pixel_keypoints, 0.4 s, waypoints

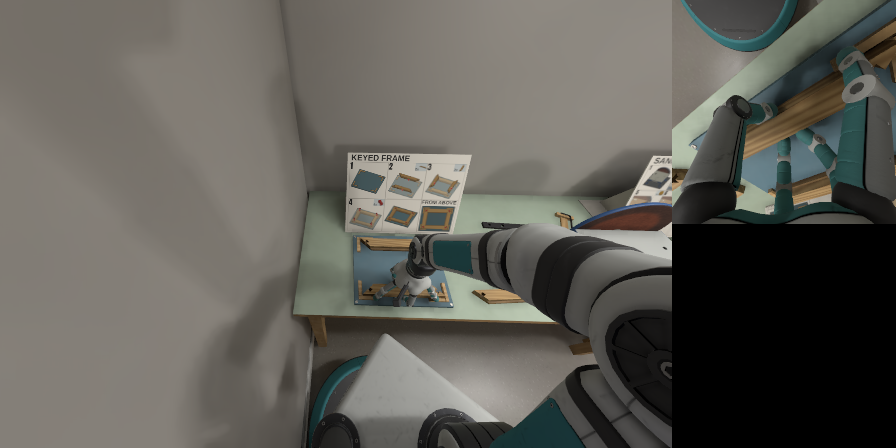R 216 207 721, 1 59 81, 1 -81 59, 34, tips 0 -26 146, 89 -29 145, 13 21 145, -14 20 146, -96 -31 143. Base. Camera 735, 0 -60 -80

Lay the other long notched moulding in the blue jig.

R579568478569607477567577486t500494500i503499499m504505500r496505500l497499498 B500500500
